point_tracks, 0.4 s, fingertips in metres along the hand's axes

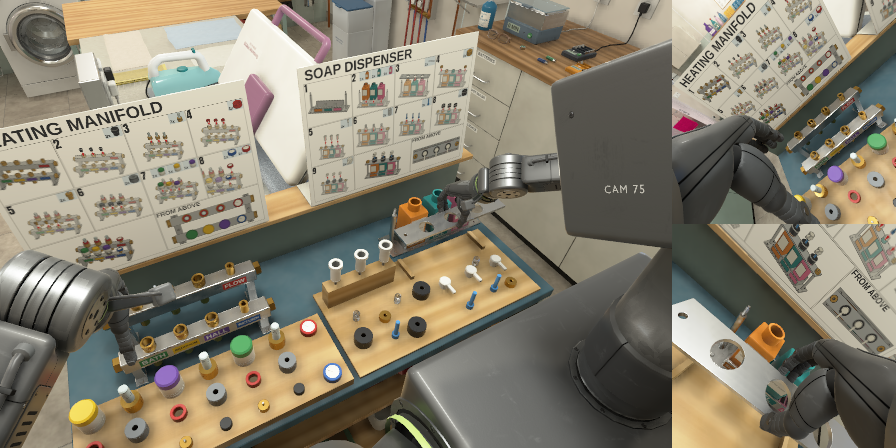R 264 -18 974, -1 72 69, -45 -62 64, 44, tips 12 12 105, 20 68 105, 5 68 105, -8 34 49, -18 33 44. L -264 125 533, -1 72 69, 45 62 -64, 81, tips 13 10 103, 18 -89 104, 3 -90 105, -11 -90 102, -24 -88 86. Base. Camera 794, 1 -72 -69
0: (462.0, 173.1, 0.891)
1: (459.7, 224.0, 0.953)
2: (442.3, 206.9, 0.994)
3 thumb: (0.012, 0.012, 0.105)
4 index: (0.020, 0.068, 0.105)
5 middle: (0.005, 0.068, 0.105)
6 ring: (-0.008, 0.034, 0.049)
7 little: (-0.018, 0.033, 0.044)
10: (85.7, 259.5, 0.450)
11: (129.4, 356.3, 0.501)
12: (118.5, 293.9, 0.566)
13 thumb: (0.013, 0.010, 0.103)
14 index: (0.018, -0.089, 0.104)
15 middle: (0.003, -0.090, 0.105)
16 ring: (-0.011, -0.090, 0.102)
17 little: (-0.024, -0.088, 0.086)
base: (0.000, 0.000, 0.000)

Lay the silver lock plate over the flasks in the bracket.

0: (450.9, 143.9, 0.931)
1: (447.5, 192.8, 0.998)
2: (434.9, 181.1, 1.030)
3 thumb: (0.016, 0.049, 0.092)
4 index: (0.018, 0.046, 0.100)
5 middle: (0.005, 0.051, 0.101)
6 ring: (-0.008, 0.035, 0.048)
7 little: (-0.018, 0.034, 0.044)
10: (85.8, 259.0, 0.451)
11: (129.4, 355.7, 0.502)
12: (118.6, 293.5, 0.567)
